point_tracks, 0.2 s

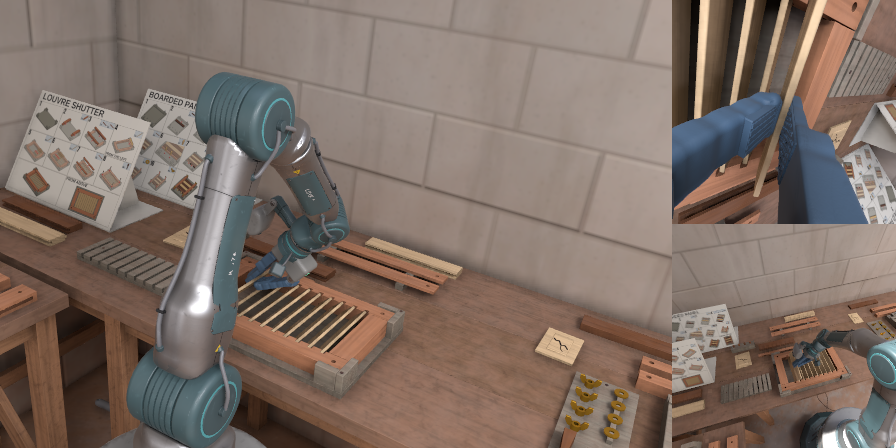R -171 116 1344, -63 51 59, -59 -80 6, 5. Base. Camera 761, 10 -90 -42
0: (287.0, 250.6, 1.273)
1: (257.4, 282.6, 1.344)
2: (250.6, 273.2, 1.345)
base: (0.000, 0.000, 0.000)

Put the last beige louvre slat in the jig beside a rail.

0: (284.8, 253.7, 1.279)
1: (253.8, 283.8, 1.349)
2: (248.3, 276.1, 1.350)
